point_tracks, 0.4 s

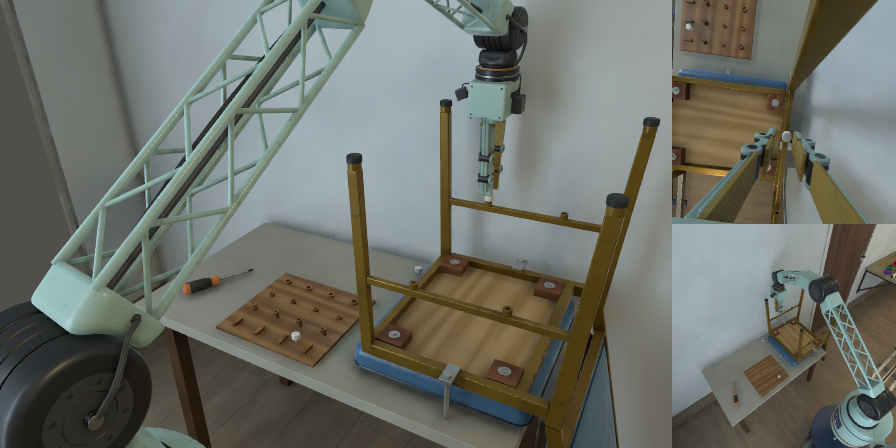R 353 -97 1261, 6 89 46, 55 -41 73, 31. Base. Camera 803, -6 -89 -44
0: (491.7, 130.8, 1.206)
1: (484.1, 184.9, 1.242)
2: (491.7, 177.0, 1.279)
base: (0.000, 0.000, 0.000)

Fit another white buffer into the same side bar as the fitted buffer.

0: (463.0, 145.4, 1.185)
1: (459.7, 199.1, 1.229)
2: (468.6, 188.9, 1.263)
